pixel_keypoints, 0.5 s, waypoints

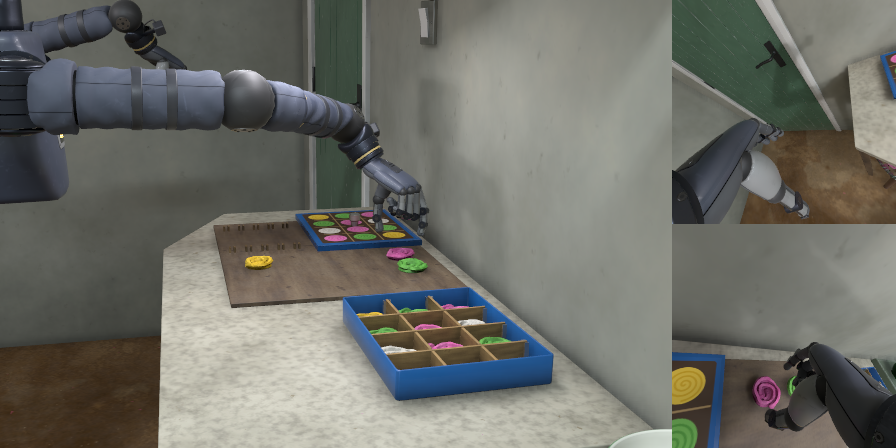R 121 7 1500, 1 97 24, 93 8 -36, 44, tips 15 7 124, 15 87 125, 6 44 74, -10 40 66, -21 39 59. L -390 -293 1894, 0 97 24, -68 18 -71, 96, tips 15 12 123, 21 -106 124, 4 -106 125, -13 -107 122, -28 -104 102. Base. Camera 436, 0 -97 -24

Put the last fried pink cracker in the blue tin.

R563445506546536507580540505t500500500i500500500m500500500r500500500l500500499 L334239500
